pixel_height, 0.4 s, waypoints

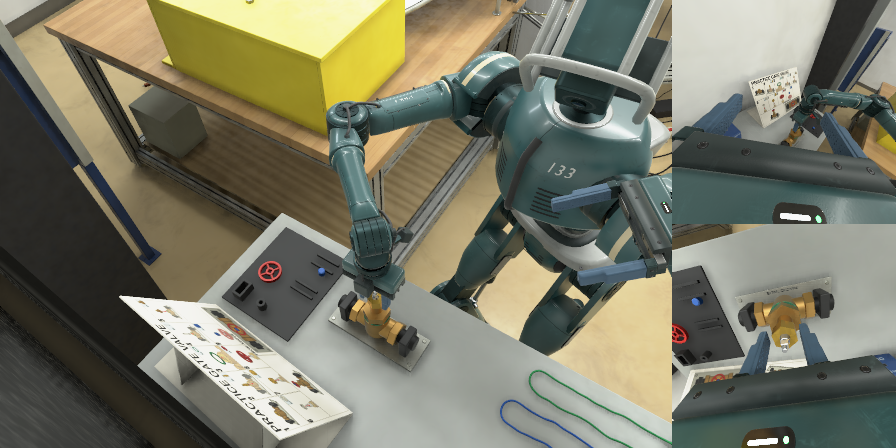R -10 926 515, -1 100 0, 83 0 -56, 42. L 257 579 395, -97 26 -2, -1 3 100, 110. Base. Camera 1077, -8 79 60, 100 10 0

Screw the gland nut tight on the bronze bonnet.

R374297150500500500478 B500500500
